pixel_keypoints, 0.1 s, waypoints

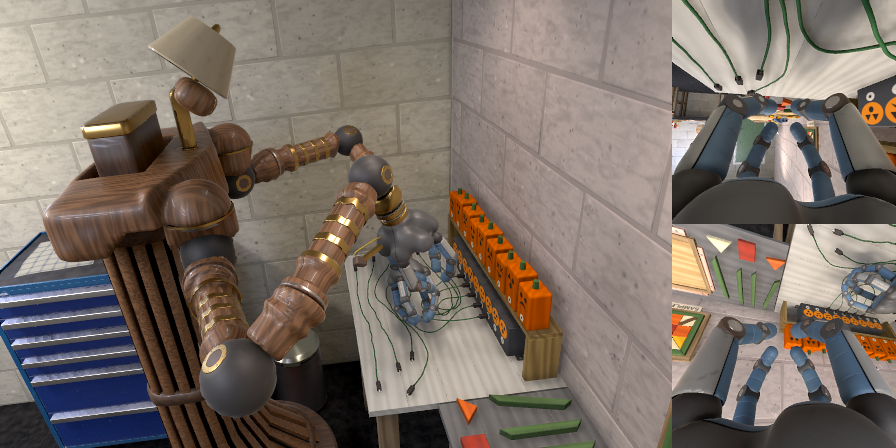R 206 111 1021, 50 70 51, 35 -70 62, 35, tips 0 -28 179, 27 0 178, 0 27 178, -27 0 178. L 250 271 1394, 23 89 -40, 62 18 76, 34, tips 0 27 179, 27 0 179, 0 -27 178, -27 0 179. Base. Camera 986, -10 -89 -44

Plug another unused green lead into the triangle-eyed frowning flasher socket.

R571519500592593498597560502t500500500i500500500m500500500r500500500 L572590491582650487572648496t500500499i500500500m500500500r501500500 B500500500
